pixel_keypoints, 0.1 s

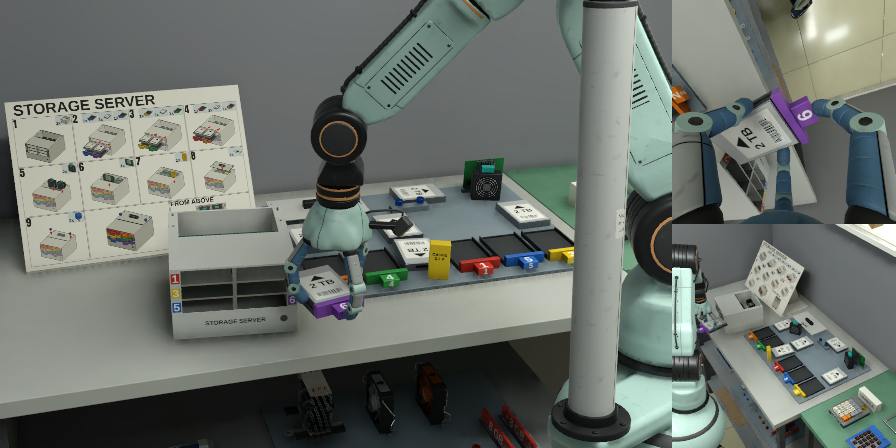R -1 102 1288, -2 90 44, -55 36 -75, 75, tips 0 -47 146, 38 21 146, -40 22 147. Base. Camera 763, 2 -90 -43

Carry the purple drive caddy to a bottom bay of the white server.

R469531488488628483449661496t500516497i483490496m519486495 B500500500
